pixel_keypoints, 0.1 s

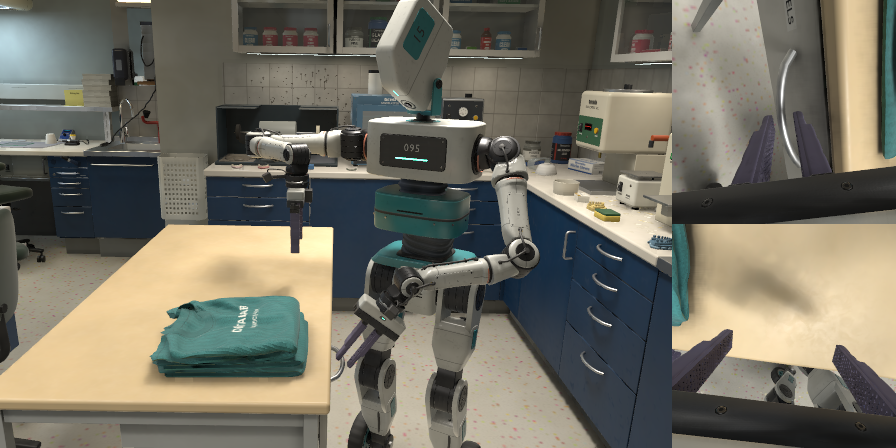R -115 52 1628, -2 97 26, 0 -26 97, 128. L 25 343 1415, -60 78 21, -80 -58 -15, 25. Base. Camera 1442, 2 -96 -26

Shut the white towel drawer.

L542641497505684497522701498 B500500500
